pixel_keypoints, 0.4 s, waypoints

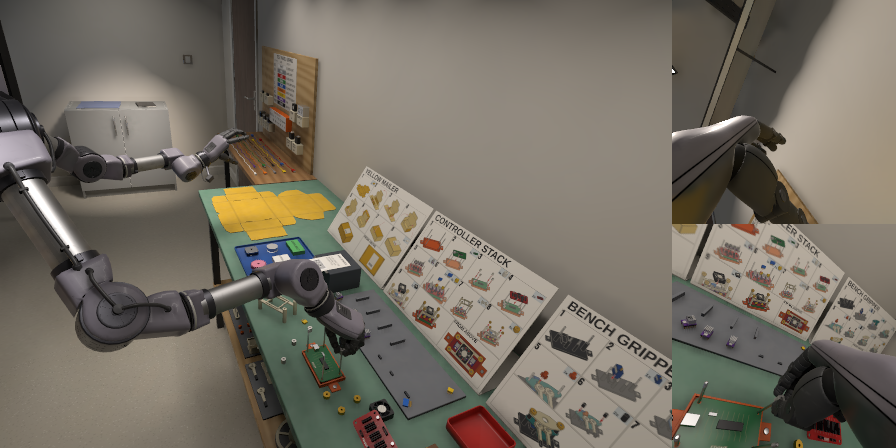R 14 278 877, -8 89 44, 99 3 12, 3, tips 15 36 124, 21 55 126, 5 53 124, -12 42 56, -28 39 51. L -373 -291 1523, 60 -9 80, -41 82 40, 96, tips 15 12 123, 26 -105 124, 5 -106 125, -16 -106 122, -40 -102 103. Base. Camera 727, 7 -89 -44

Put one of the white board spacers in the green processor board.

R509623504501687505508687504t501510496i499493498m500497499r500499501l500500500 L378383500399407500408367500t500500500i500500500m500500500 B500500500
